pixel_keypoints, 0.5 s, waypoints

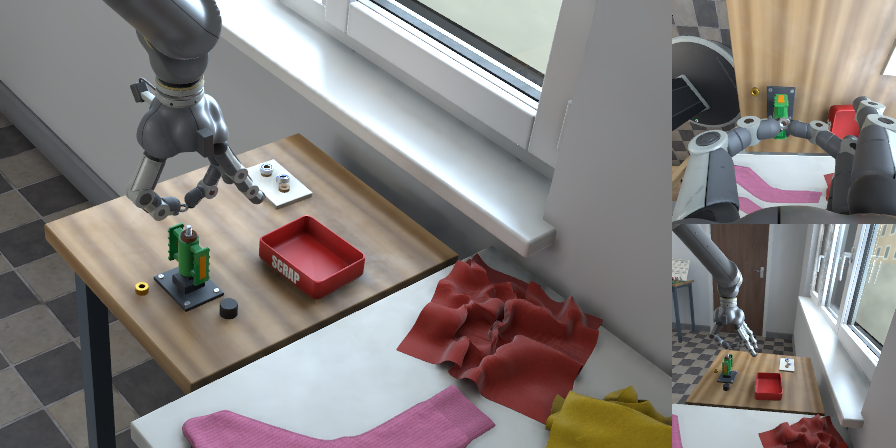R -207 -23 1461, -7 78 62, 77 -35 53, 9, tips 0 -17 158, 30 98 175, 0 15 160, -30 102 174. Base. Camera 1007, 8 -79 -60

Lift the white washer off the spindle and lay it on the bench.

R326426558331527561342518557t500503498i500499500m500494497r500506496 B500500500
